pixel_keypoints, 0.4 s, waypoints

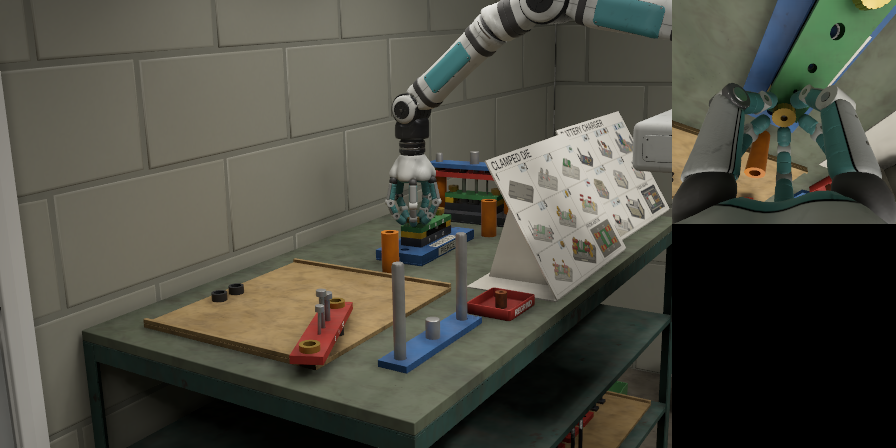R 178 -15 1962, 3 97 23, 52 18 -83, 36, tips 0 -26 146, 24 -8 146, 16 21 147, -15 21 146, -25 -8 147. Base. Camera 544, -4 -97 -23

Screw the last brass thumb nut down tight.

R575413500567486499584492501t500501500i500500500m499500500r500500500l500500500 B500500500
